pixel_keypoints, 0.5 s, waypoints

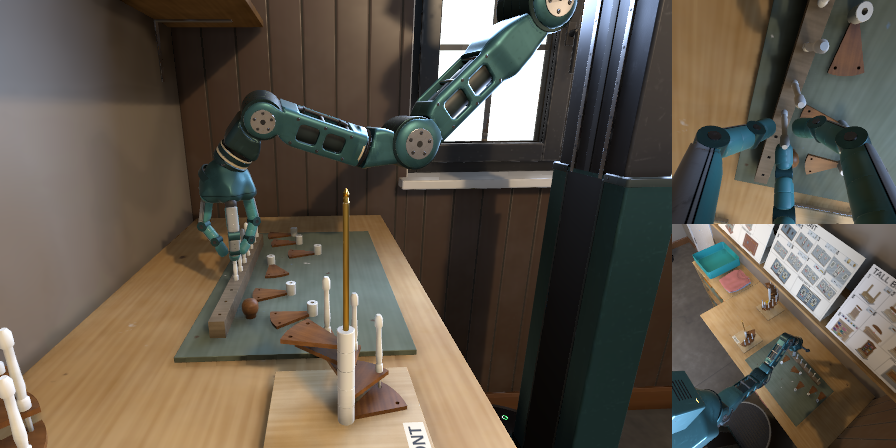R -184 45 696, 1 96 28, 98 4 -18, 20, tips 0 -18 152, 16 9 152, -16 9 152. Base. Camera 337, -1 -96 -28

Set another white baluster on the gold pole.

R392437500390535498404537501t500507500i495497500m505497500 B500500500
